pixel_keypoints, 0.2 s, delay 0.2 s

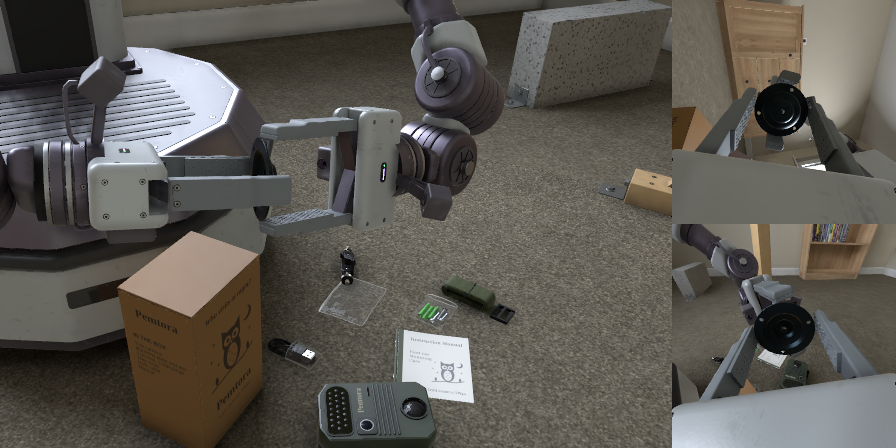R -57 -38 521, 93 -5 36, 36 27 -89, 75. L -52 -36 514, -70 16 -70, 5 -96 -27, 69. Camera 580, 5 -84 -54

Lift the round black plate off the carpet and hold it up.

R281436500420418491445448511 L532414500438358501435507498
